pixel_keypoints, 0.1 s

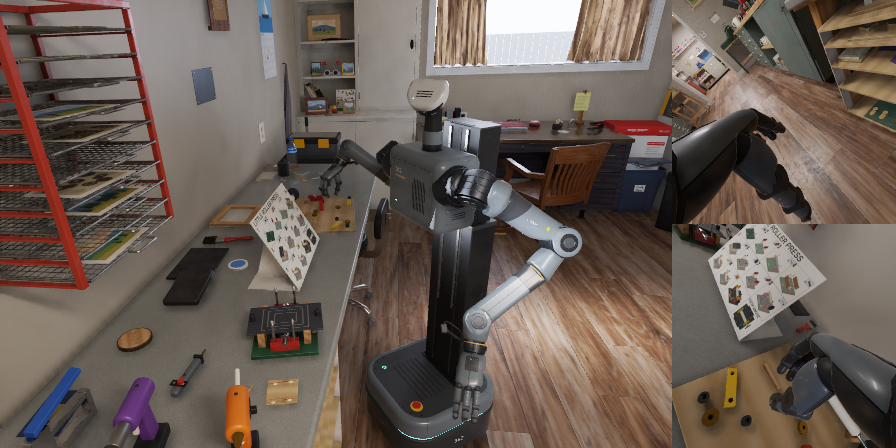R -21 -142 1950, 4 92 40, -88 22 -42, 29, tips 17 24 123, 26 70 124, 6 69 124, -13 40 67. L 351 488 1168, 4 91 41, 33 -40 85, 96, tips 17 13 122, 29 -106 123, 6 -107 125, -18 -107 121. Base. Camera 1568, -4 -91 -41

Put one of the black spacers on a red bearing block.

R498428517502463517494466517t500500500i500500500m500500500r500500500 L628710500 B500500500
